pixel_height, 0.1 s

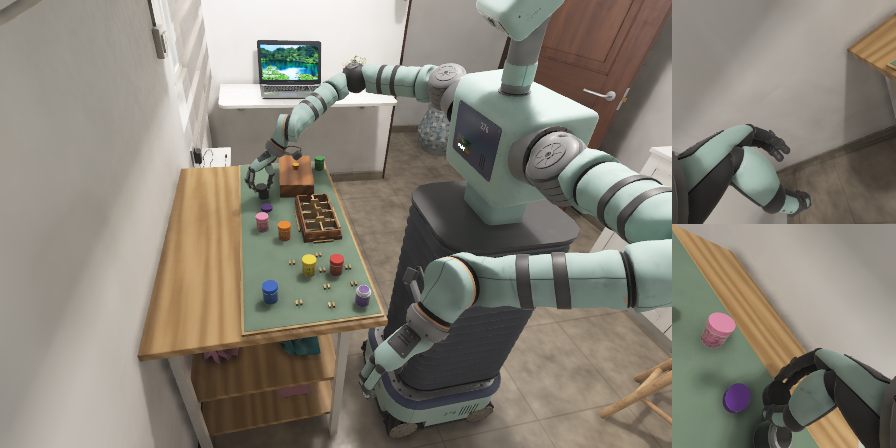R -197 615 991, 0 100 0, -91 0 -41, 29, tips 13 19 104, 20 60 106, 5 61 105. L 110 549 322, 0 100 1, 79 0 61, 50, tips 12 -8 104, 20 -70 105, 5 -70 105. Base. Camera 695, 4 60 80, 100 -6 0

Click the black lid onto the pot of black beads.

R261181077500503500485t502521494i498488497m500489497 L383377146500500500501t500500500i500500500m500499500 B500500500
